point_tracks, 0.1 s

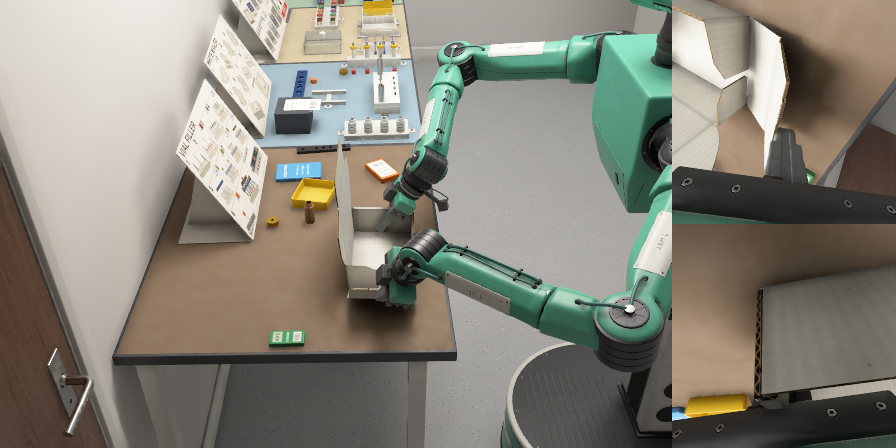R 114 2 1805, -51 67 53, -6 59 -80, 9. L 96 148 1483, -32 45 84, -1 88 -48, 0. Base. Camera 1075, -5 -81 -58
0: (406.8, 190.7, 1.741)
1: (380.0, 220.5, 1.817)
2: (379.9, 227.3, 1.793)
10: (404.0, 271.5, 1.383)
11: (381.1, 298.6, 1.479)
12: (380.9, 289.7, 1.488)
base: (0.000, 0.000, 0.000)

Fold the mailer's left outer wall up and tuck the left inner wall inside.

0: (407.4, 193.1, 1.748)
1: (379.4, 223.1, 1.818)
2: (379.4, 227.8, 1.802)
10: (401.4, 252.7, 1.401)
11: (377.2, 283.5, 1.491)
12: (377.0, 275.0, 1.502)
